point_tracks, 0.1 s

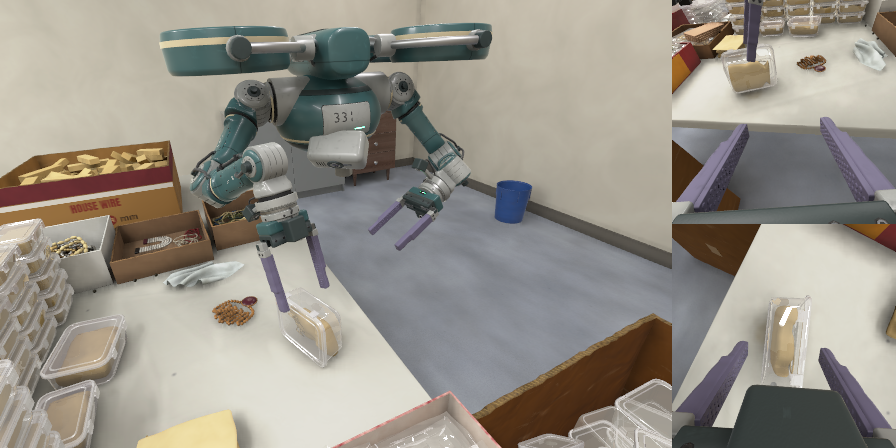R -55 118 604, 26 95 19, -71 32 -63, 80. L 111 27 767, -72 65 -22, -54 -34 77, 80. Camera 471, -4 -90 -42
0: (283.4, 225.7, 0.581)
1: (324.2, 279.2, 0.635)
2: (279.9, 304.8, 0.573)
10: (422.3, 200.3, 0.792)
11: (371.6, 227.4, 0.805)
12: (401.2, 244.1, 0.728)

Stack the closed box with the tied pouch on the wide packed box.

0: (285.1, 234.4, 0.585)
1: (325.5, 287.0, 0.639)
2: (281.5, 313.0, 0.577)
10: (422.3, 200.3, 0.793)
11: (371.6, 227.4, 0.805)
12: (401.2, 244.0, 0.728)
